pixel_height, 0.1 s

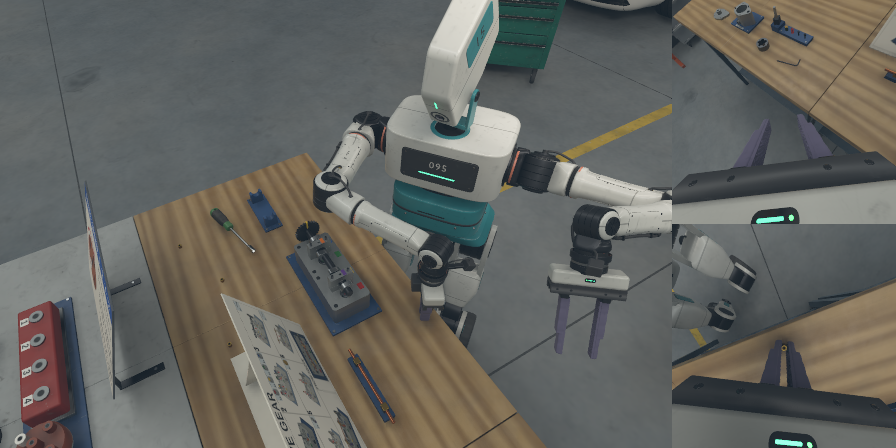R 184 1011 605, 0 100 0, -3 0 -100, 9. L 440 833 409, -6 82 -57, -96 10 25, 50. Base. Camera 1025, -4 73 68, 100 5 0

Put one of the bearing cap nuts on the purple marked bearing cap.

R424310023500499500491 B500500500
